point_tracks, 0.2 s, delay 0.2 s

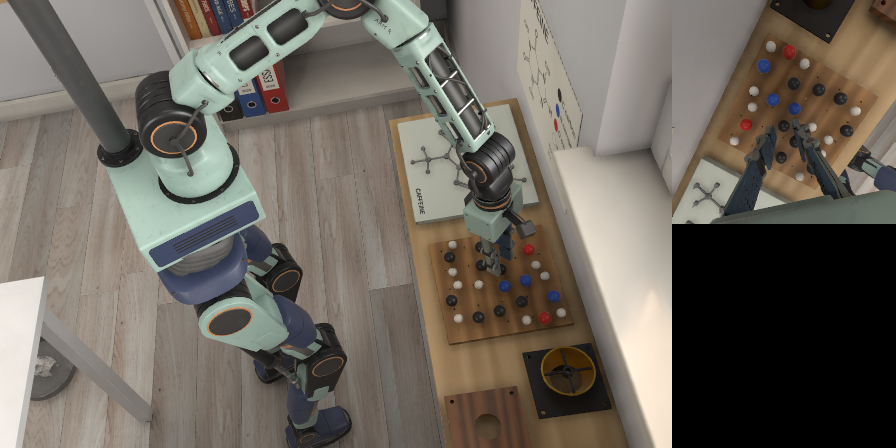R 310 64 1367, 24 60 76, -63 69 -35, 30. Base. Camera 1260, -16 -56 -81
0: (494.1, 218.4, 1.276)
1: (506.2, 247.7, 1.376)
2: (491.4, 266.5, 1.359)
base: (0.000, 0.000, 0.000)

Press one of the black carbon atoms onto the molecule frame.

0: (493.7, 222.8, 1.290)
1: (505.7, 251.4, 1.390)
2: (491.1, 270.0, 1.373)
